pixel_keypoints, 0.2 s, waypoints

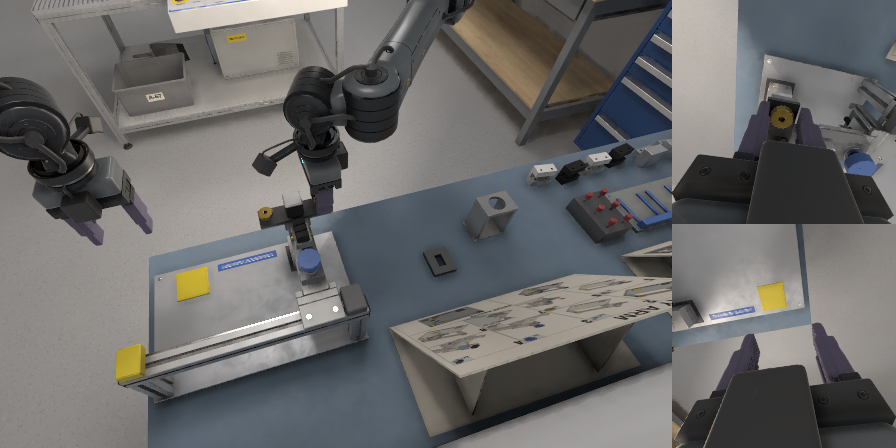R -335 7 558, 2 58 81, -96 24 -15, 63. L -27 -45 653, 2 58 82, 31 77 -55, 33. Base. Camera 1500, -2 -57 -82

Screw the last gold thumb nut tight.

R239426501315495501256515500 L480388501491479499478445502 B500500500
